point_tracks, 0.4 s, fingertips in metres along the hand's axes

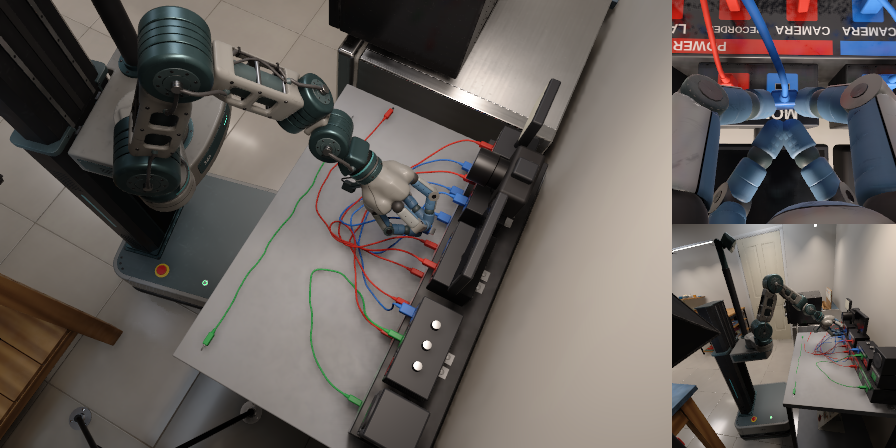R 172 -2 951, 69 57 45, 72 -61 -34, 10, tips 0 -21 156, 23 0 156, 0 8 150, -9 0 150. Base. Camera 1035, 2 -38 -93
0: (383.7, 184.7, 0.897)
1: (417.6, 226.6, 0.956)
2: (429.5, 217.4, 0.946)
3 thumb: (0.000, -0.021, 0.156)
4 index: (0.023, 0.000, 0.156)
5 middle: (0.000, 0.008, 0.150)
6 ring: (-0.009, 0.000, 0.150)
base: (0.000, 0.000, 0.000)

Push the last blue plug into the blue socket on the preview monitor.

0: (384.7, 186.7, 0.898)
1: (420.7, 226.5, 0.955)
2: (428.7, 220.2, 0.948)
3 thumb: (0.000, 0.010, 0.135)
4 index: (-0.025, 0.000, 0.116)
5 middle: (0.000, -0.022, 0.122)
6 ring: (0.022, 0.000, 0.123)
base: (0.000, 0.000, -0.001)
